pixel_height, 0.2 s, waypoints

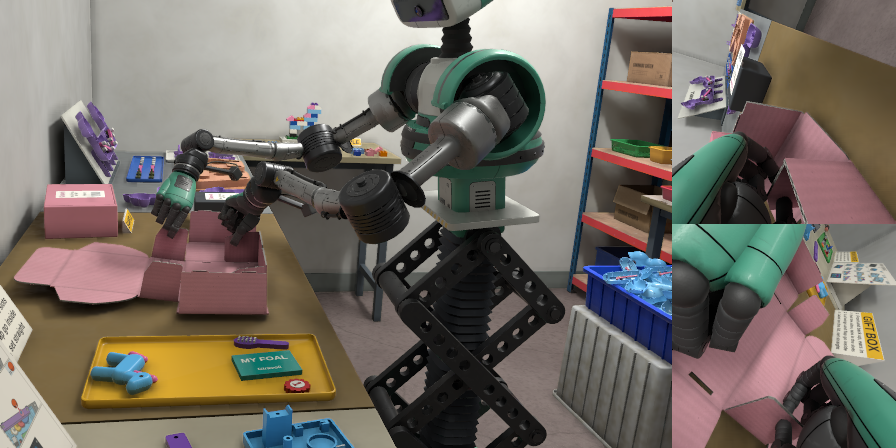R -332 435 1485, -36 93 -6, 17 0 -99, 0, tips 17 38 106, 19 51 108, 7 45 63, -10 43 56, -22 42 51. L -204 452 1514, -48 87 -7, 17 1 -99, 0, tips 17 -37 106, 20 -50 108, 7 -45 63, -10 -43 56, -22 -42 51. Base. Camera 495, 2 25 97, 100 -6 0

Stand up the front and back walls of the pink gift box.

R188233068501500488501t502515490i503485488m500500500r500499500l500500500 L228246038499500500500t502485490i503516488m500500500r500501500l501501501 B500499500
